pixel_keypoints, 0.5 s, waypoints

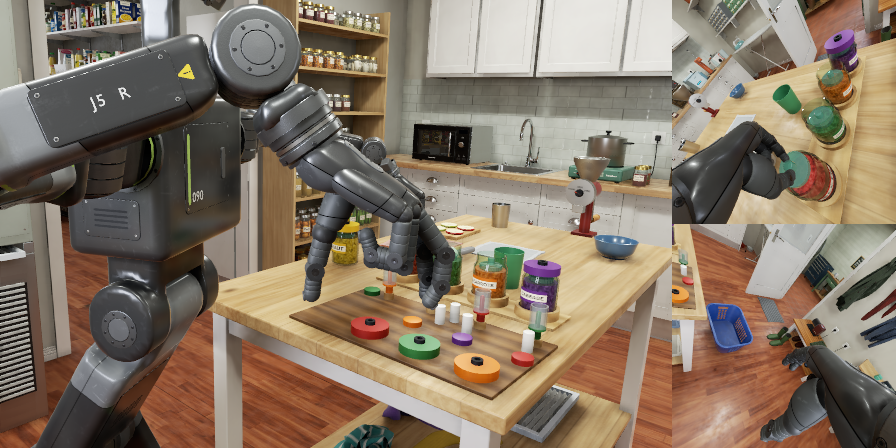R 31 59 498, -3 98 22, 100 3 1, 91, tips 15 -6 124, 24 100 125, 6 100 125, -10 41 66, -21 39 60. L 201 -1 1508, -3 98 20, -100 -1 -9, 4, tips 15 -34 124, 16 -61 125, 7 -44 63, -10 -42 56, -22 -41 51. Base. Camera 480, 3 -98 -21

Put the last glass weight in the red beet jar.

R540397500470593500596598499t499499500i500500500m500500500r500500500l500500500 L574453504568517505574517505t501488496i502510497m500501501r500500500l500500500 B500500500
